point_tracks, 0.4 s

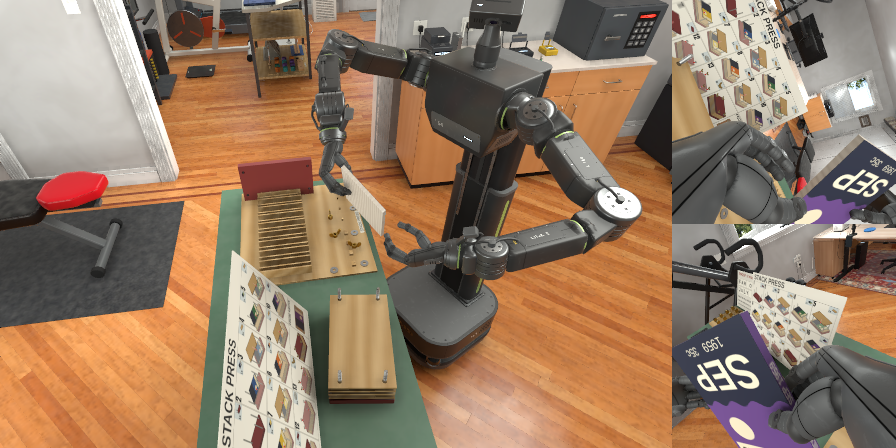R 33 -83 958, 64 76 10, -73 65 -22, 4, tips 10 31 104, 18 48 105, 4 47 105, -11 45 101, -23 44 92. L 130 18 901, -62 -63 46, 74 -67 8, 26, tips 12 -20 105, 18 -59 106, 3 -59 105, -10 -59 102, -23 -60 91. Base. Camera 922, -2 -74 -68
0: (315.7, 147.6, 0.947)
1: (352.6, 184.3, 0.961)
2: (345.2, 190.7, 0.956)
3: (0.010, 0.031, 0.104)
4: (0.018, 0.048, 0.105)
5: (0.004, 0.047, 0.105)
6: (-0.011, 0.045, 0.101)
7: (-0.023, 0.044, 0.092)
10: (434.3, 268.7, 0.845)
11: (401.9, 224.3, 0.902)
12: (386.7, 238.3, 0.899)
13: (0.012, -0.020, 0.105)
14: (0.018, -0.059, 0.106)
15: (0.003, -0.059, 0.105)
16: (-0.010, -0.059, 0.102)
17: (-0.023, -0.060, 0.091)
base: (0.000, 0.000, 0.000)

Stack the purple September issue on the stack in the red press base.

0: (315.7, 147.5, 0.947)
1: (352.1, 184.6, 0.960)
2: (345.9, 190.0, 0.956)
3: (0.013, 0.058, 0.090)
4: (0.017, 0.032, 0.099)
5: (0.004, 0.043, 0.103)
6: (-0.010, 0.039, 0.099)
7: (-0.023, 0.045, 0.092)
10: (418.3, 254.6, 0.866)
11: (386.1, 213.6, 0.923)
12: (374.7, 223.9, 0.920)
13: (0.012, -0.027, 0.105)
14: (0.018, -0.052, 0.106)
15: (0.003, -0.054, 0.105)
16: (-0.010, -0.054, 0.102)
17: (-0.023, -0.055, 0.091)
